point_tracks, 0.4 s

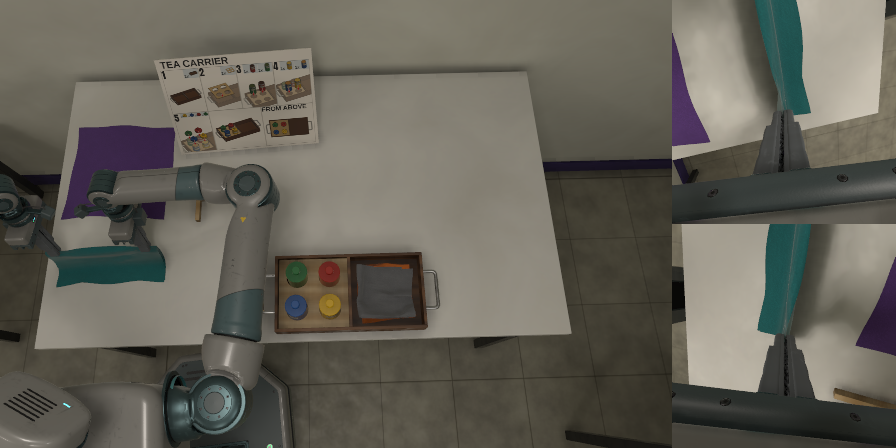R -510 59 1365, 2 53 85, -5 -85 53, 2. L -751 71 1362, 1 53 85, 4 84 -53, 2. Base. Camera 1417, 0 -32 -95
0: (127.8, 221.0, 1.264)
1: (143.3, 248.6, 1.359)
2: (144.5, 241.5, 1.371)
10: (29.6, 225.7, 1.260)
11: (52.0, 253.2, 1.356)
12: (54.0, 246.0, 1.368)
base: (0.000, 0.000, 0.000)

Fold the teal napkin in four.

0: (135.4, 207.2, 1.317)
1: (148.3, 239.6, 1.401)
2: (149.9, 233.0, 1.416)
10: (41.0, 211.8, 1.313)
11: (59.8, 243.6, 1.398)
12: (62.1, 237.7, 1.411)
